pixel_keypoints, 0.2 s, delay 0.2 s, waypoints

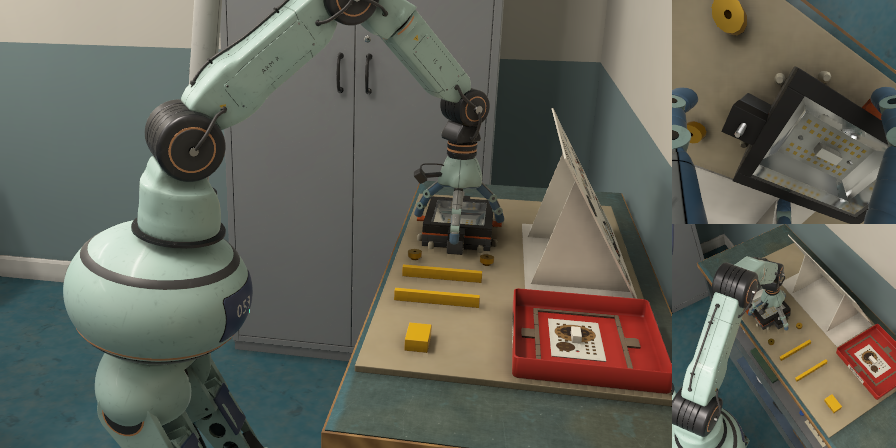R 251 4 1678, -1 94 34, 20 -33 92, 142, tips 0 -97 137, 84 48 137, -85 49 137. Base. Camera 617, 1 -94 -33

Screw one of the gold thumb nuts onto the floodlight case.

R623391492617494492622458493t500514509i487493510m513492510 B499500500
